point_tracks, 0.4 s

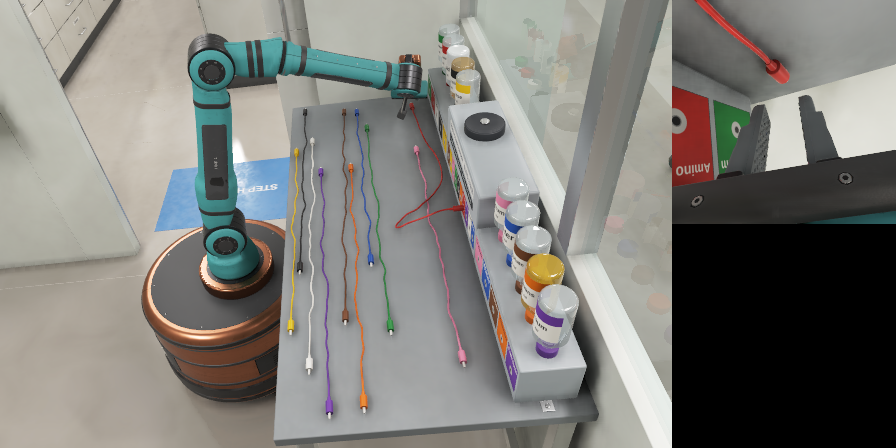R 245 -415 1846, 19 -1 98, -98 -2 19, 27. Camera 1031, -11 -73 -68
0: (407.9, 87.3, 1.729)
1: (417.3, 95.6, 1.842)
2: (403.0, 95.9, 1.851)

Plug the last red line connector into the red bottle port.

0: (411.4, 90.4, 1.740)
1: (417.6, 98.2, 1.856)
2: (404.1, 99.3, 1.862)
